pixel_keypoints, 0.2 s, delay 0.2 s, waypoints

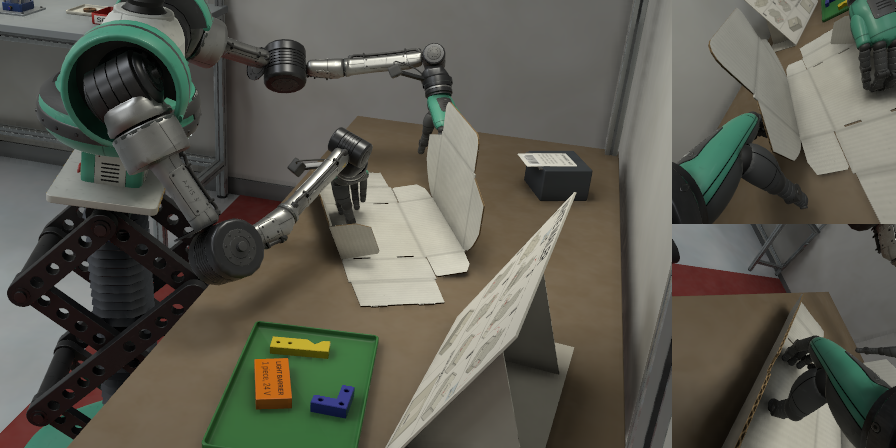R 23 -13 1684, 14 87 47, -16 -45 88, 63, tips 13 11 124, 20 88 124, 4 89 125, -12 90 121, -28 92 108. L 212 -142 1817, -14 90 41, -36 -43 83, 96, tips 15 13 123, 20 -94 127, 4 -106 125, -12 -107 122, -28 -105 102. Base. Camera 748, 4 -90 -44

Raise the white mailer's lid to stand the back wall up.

R503421504515516500508488504t502495500i501501501m500500500r500500500l500500500 L608360505588421506606453504t500500501i500493499r500500499l500500501 B500500500
